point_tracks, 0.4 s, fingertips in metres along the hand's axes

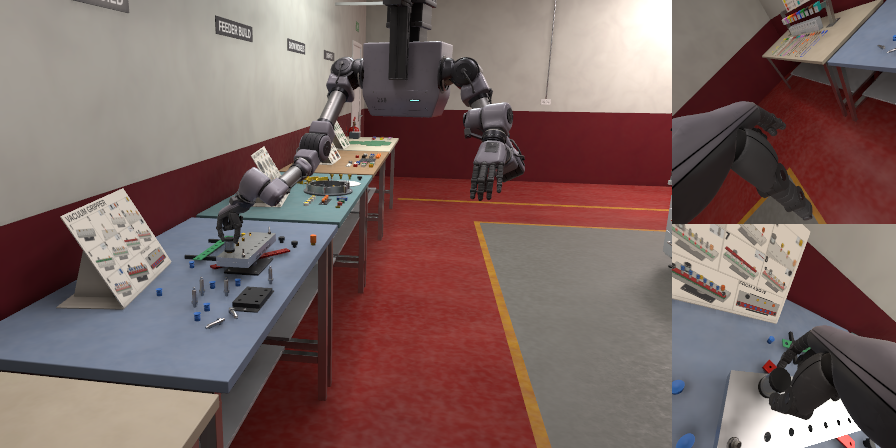R -344 47 1821, -1 97 24, -80 -15 59, 20, tips 14 23 124, 23 71 126, 5 43 67, -11 40 59, -27 38 54. L 394 -88 1524, -1 97 24, 41 -22 89, 96, tips 15 12 123, 26 -105 124, 5 -106 125, -16 -106 122, -40 -102 103. Base. Camera 615, 1 -97 -24
0: (227.7, 201.3, 1.793)
1: (233.3, 238.5, 1.810)
2: (224.9, 236.5, 1.833)
3 thumb: (0.014, 0.023, 0.124)
4 index: (0.023, 0.071, 0.126)
5 middle: (0.005, 0.043, 0.067)
6 ring: (-0.011, 0.040, 0.059)
7 little: (-0.027, 0.038, 0.054)
10: (483.2, 146.3, 1.495)
11: (483.7, 187.1, 1.575)
12: (475.9, 194.2, 1.472)
13 thumb: (0.015, 0.012, 0.123)
14 index: (0.026, -0.105, 0.124)
15 middle: (0.005, -0.106, 0.125)
16 ring: (-0.016, -0.106, 0.122)
17 little: (-0.040, -0.102, 0.103)
base: (0.000, 0.000, 0.000)

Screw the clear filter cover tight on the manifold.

0: (226.8, 201.6, 1.793)
1: (234.7, 237.6, 1.823)
2: (222.1, 237.8, 1.821)
3 thumb: (0.014, 0.022, 0.124)
4 index: (0.022, 0.071, 0.125)
5 middle: (0.005, 0.043, 0.072)
6 ring: (-0.011, 0.040, 0.063)
7 little: (-0.027, 0.038, 0.057)
10: (483.3, 146.3, 1.495)
11: (483.8, 187.2, 1.576)
12: (476.0, 194.3, 1.473)
